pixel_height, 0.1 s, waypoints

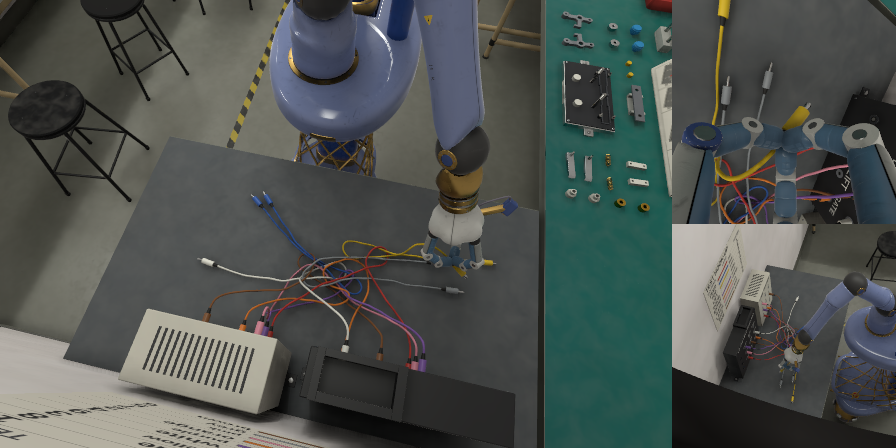R 234 678 215, 18 91 -38, -38 -30 -88, 0, tips 0 -8 133, 5 3 131, -7 6 134. Base. Camera 809, 2 92 39, 100 -2 0

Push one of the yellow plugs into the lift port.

R447267136496515506504t500514489i485491486m519487482 B500500500
